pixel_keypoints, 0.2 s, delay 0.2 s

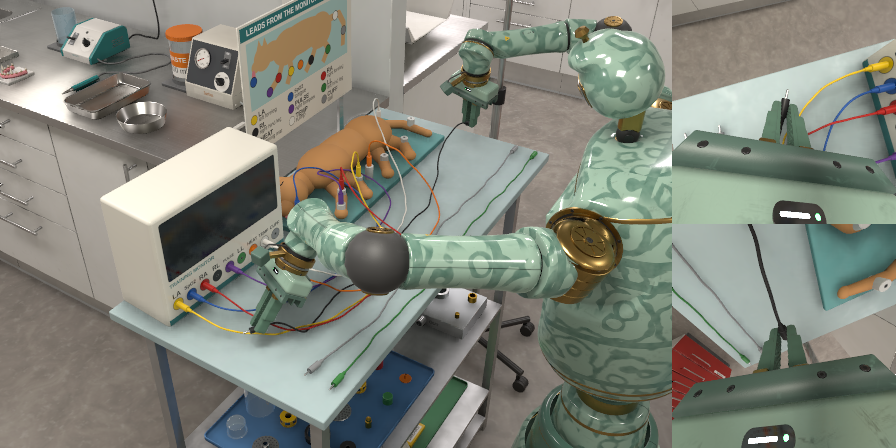R 332 -258 1882, 3 69 72, -72 -49 50, 11. L -137 179 1368, -47 85 22, -47 -45 76, 10. Base. Camera 1003, -2 -81 -58

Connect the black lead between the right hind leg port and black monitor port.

R638273494627343487621337485 L455553504421622511422632515 B500500500
